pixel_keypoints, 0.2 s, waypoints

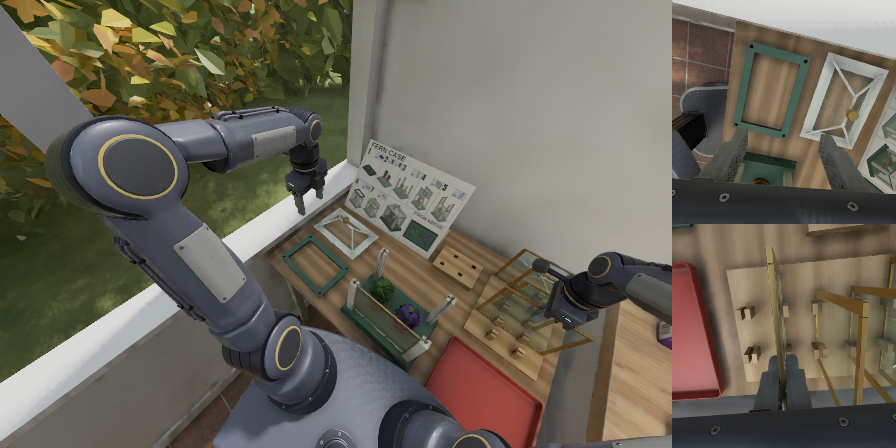R 519 236 575, -1 65 76, 68 -55 48, 4. L -72 -61 639, 0 63 77, 58 -63 51, 68. Base. Camera 740, 0 -64 -77

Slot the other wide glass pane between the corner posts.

R744604474703635482704628476 L469415500 B500500500
